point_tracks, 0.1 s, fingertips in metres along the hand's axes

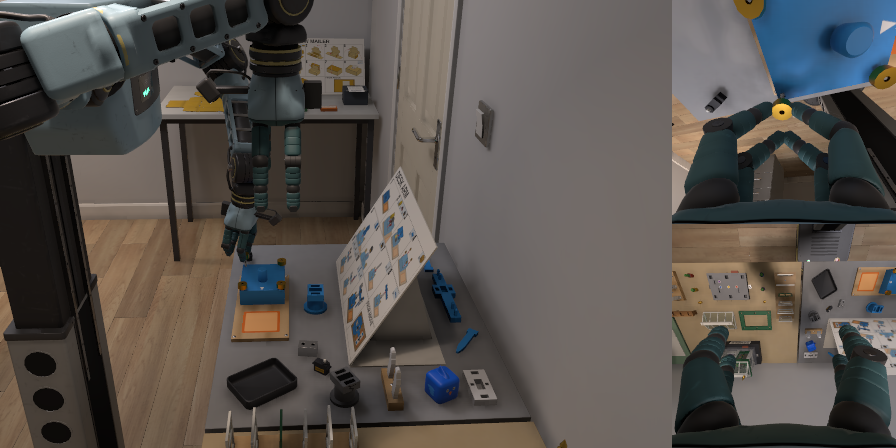R -72 -56 765, -2 90 43, -7 -43 90, 112, tips 19 -66 131, 19 66 131, -19 66 131, -19 -66 131. L -233 66 1451, -18 86 48, -20 45 -87, 15, tips 19 13 130, 19 -18 130, -19 -5 130, -19 6 130. Base. Camera 1572, 2 -90 -43
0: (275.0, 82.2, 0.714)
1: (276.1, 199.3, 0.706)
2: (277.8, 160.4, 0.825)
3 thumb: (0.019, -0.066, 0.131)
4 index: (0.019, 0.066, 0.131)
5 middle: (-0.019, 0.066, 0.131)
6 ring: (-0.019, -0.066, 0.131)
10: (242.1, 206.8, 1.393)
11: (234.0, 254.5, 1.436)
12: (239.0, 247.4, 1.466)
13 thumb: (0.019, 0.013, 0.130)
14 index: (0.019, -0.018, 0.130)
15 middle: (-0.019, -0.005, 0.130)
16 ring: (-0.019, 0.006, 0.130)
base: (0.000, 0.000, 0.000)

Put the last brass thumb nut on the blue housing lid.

0: (275.1, 82.3, 0.713)
1: (276.2, 199.5, 0.706)
2: (277.9, 160.4, 0.824)
10: (242.8, 207.4, 1.394)
11: (235.7, 253.6, 1.443)
12: (238.7, 249.4, 1.460)
13 thumb: (0.019, 0.000, 0.125)
14 index: (0.019, 0.003, 0.122)
15 middle: (-0.019, 0.013, 0.120)
16 ring: (-0.019, -0.012, 0.119)
